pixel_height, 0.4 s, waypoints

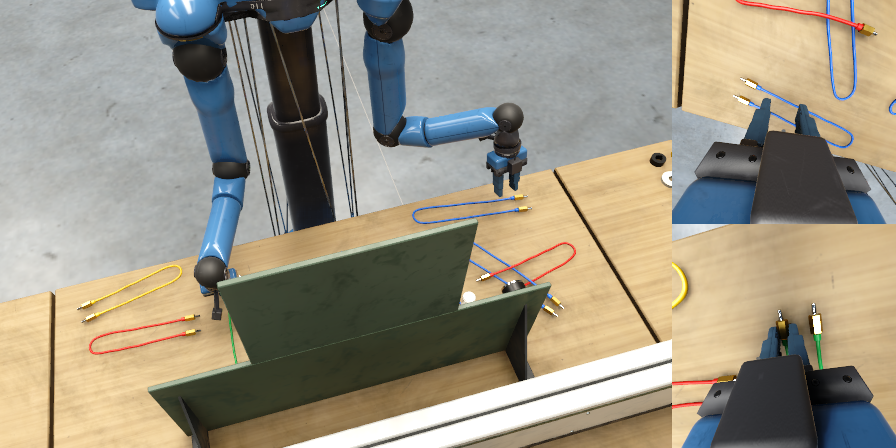R -386 1457 810, -7 95 32, 97 0 23, 16. L 389 1340 1036, 10 97 -24, -91 0 -41, 37. Base. Camera 1473, -5 82 57, 100 6 0

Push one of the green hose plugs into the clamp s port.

R222283047487484496484 L505187133 B500500500
